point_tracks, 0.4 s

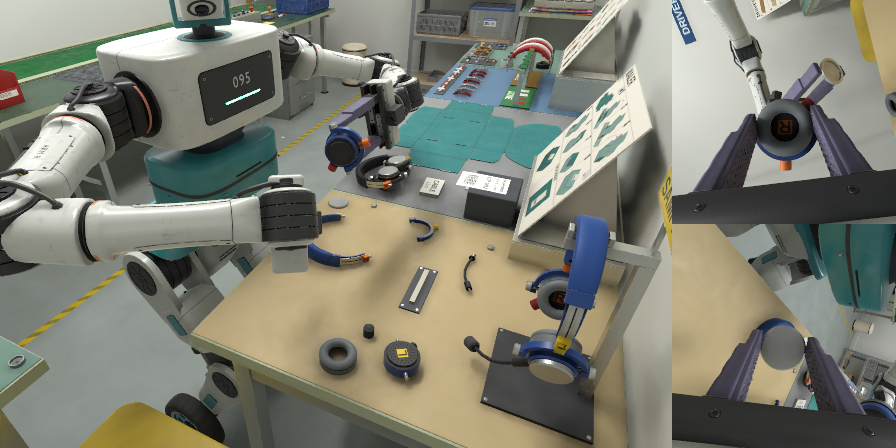R -81 10 744, -12 6 99, -5 -100 6, 50. L 11 -144 796, -56 53 -64, 20 84 51, 61. Base. Camera 592, -1 -83 -56
0: (287.0, 224.5, 0.625)
1: (287.4, 249.9, 0.742)
2: (285.5, 208.0, 0.746)
10: (374.6, 117.6, 0.872)
11: (345.3, 163.0, 0.816)
12: (336.5, 121.3, 0.775)
base: (0.000, 0.000, 0.000)

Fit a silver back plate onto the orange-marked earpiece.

0: (314.6, 215.7, 0.617)
1: (319.9, 206.6, 0.740)
2: (310.0, 172.6, 0.718)
10: (374.7, 117.3, 0.872)
11: (344.6, 158.7, 0.812)
12: (337.6, 125.3, 0.779)
